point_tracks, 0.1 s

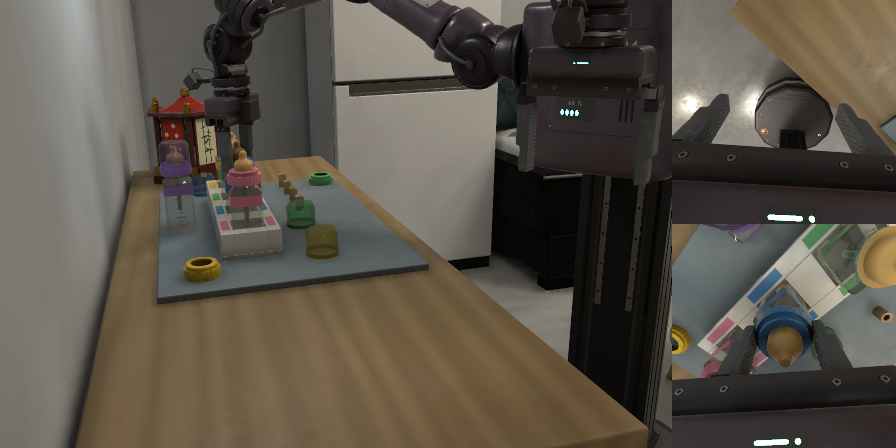R -179 -112 1179, 3 95 30, 40 -29 87, 55. L 258 -62 682, 4 95 30, -77 -16 61, 110. Base. Camera 384, -3 -95 -30
0: (230.9, 94.3, 1.143)
1: (225.0, 165.5, 1.146)
2: (247.2, 157.0, 1.212)
10: (589.8, 46.5, 0.646)
11: (521.8, 158.2, 0.722)
12: (646.3, 171.6, 0.642)
base: (0.000, 0.000, 0.000)

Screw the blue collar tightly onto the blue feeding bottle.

0: (231.1, 94.4, 1.143)
1: (223.6, 166.3, 1.141)
2: (249.1, 156.5, 1.216)
10: (590.1, 46.6, 0.646)
11: (522.0, 158.2, 0.722)
12: (646.5, 171.7, 0.642)
